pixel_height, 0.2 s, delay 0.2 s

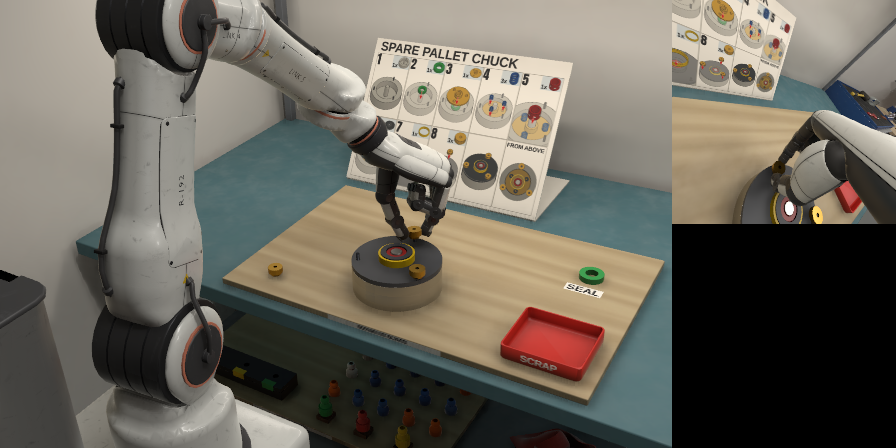R 92 682 1199, 0 100 -1, 97 0 25, 8, tips 22 46 176, 22 87 178, 9 63 89, -14 60 80, -31 60 72. Base. Camera 776, -3 49 87, 100 6 0

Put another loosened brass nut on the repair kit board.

R423213118500509500492t501507498i501492498m500500500r500500500l501500500
